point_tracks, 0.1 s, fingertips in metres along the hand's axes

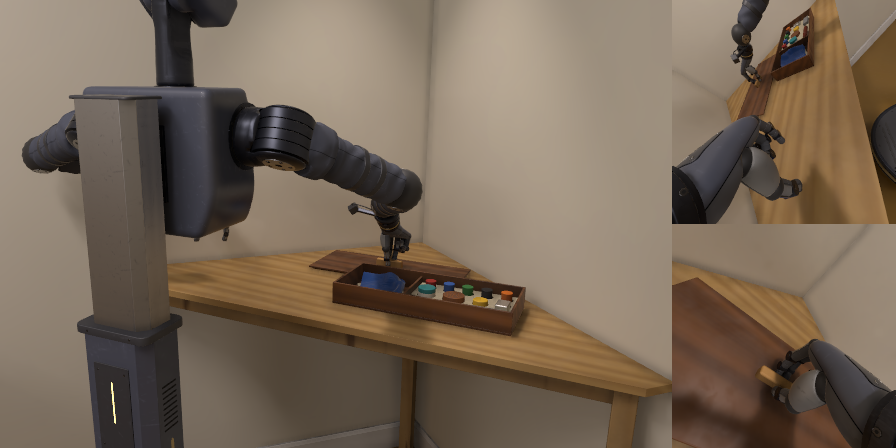R 162 112 1751, -1 97 24, 44 -21 87, 10, tips 16 33 124, 26 58 125, 10 58 125, -10 41 58, -21 40 52. L -346 35 1627, -2 97 24, -100 0 -8, 40, tips 15 -9 125, 15 -84 125, 7 -43 74, -10 -40 66, -21 -39 60. Base. Camera 550, 1 -97 -24
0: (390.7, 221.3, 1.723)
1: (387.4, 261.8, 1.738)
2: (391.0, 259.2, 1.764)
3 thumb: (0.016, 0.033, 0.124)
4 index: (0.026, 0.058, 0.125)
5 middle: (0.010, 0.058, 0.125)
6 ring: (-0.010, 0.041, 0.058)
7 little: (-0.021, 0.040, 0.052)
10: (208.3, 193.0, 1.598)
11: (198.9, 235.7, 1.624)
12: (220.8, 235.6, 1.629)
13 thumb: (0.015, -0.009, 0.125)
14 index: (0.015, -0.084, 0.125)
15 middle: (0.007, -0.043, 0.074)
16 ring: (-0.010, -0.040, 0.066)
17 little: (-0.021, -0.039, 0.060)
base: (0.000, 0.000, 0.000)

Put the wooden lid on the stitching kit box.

0: (390.5, 218.8, 1.720)
1: (387.9, 258.9, 1.740)
2: (390.3, 257.1, 1.758)
3 thumb: (0.020, 0.067, 0.107)
4 index: (0.021, 0.041, 0.118)
5 middle: (0.005, 0.042, 0.117)
6 ring: (-0.010, 0.042, 0.057)
7 little: (-0.021, 0.041, 0.051)
10: (208.3, 193.0, 1.598)
11: (198.9, 235.7, 1.624)
12: (220.7, 235.6, 1.629)
17 little: (-0.021, -0.039, 0.059)
